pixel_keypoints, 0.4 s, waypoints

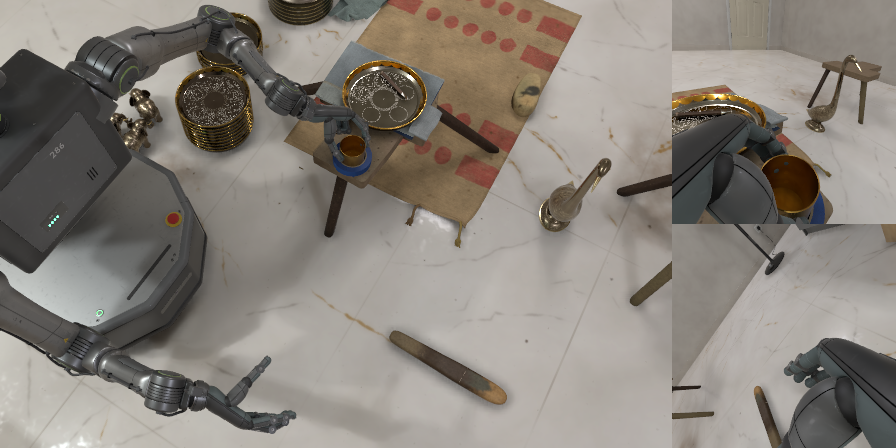R -134 376 1294, 81 -37 45, 39 92 4, 114, tips 18 -13 147, 25 124 148, 5 125 149, -15 125 145, -33 123 122. L 45 -210 1589, 37 80 48, -82 53 -23, 63, tips 19 -15 148, 28 -96 149, 8 -96 149, -12 -51 67, -26 -50 61. Camera 1732, 0 -42 -91

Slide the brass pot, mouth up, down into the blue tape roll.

R394785500 L499330500502399499528375501t500501499i500499500m500499500r500500500l501501501
